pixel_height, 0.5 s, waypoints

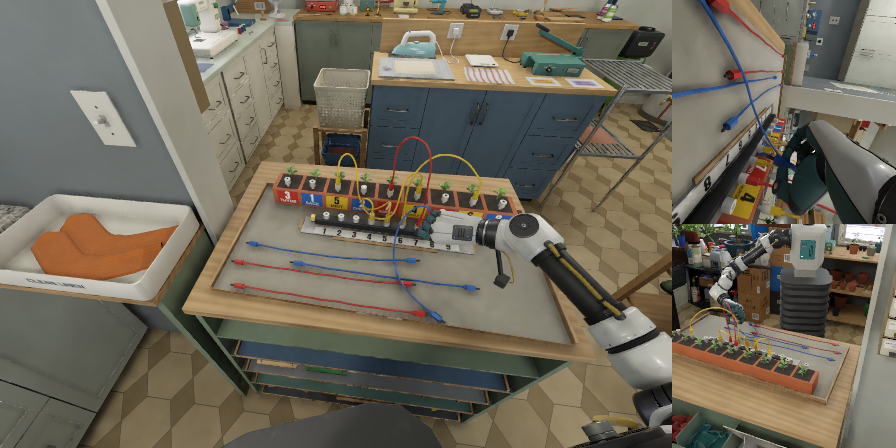R 236 528 501, -22 52 83, -98 -11 -19, 1, tips 18 34 106, 19 57 107, 6 45 62, -10 44 55, -22 42 51. Base. Head -12 45. Camera 644, 0 72 69, 100 0 0

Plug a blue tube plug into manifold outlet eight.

R435221105519493501499t501509495i501491494m500500500r500500500l501499501 B500500500
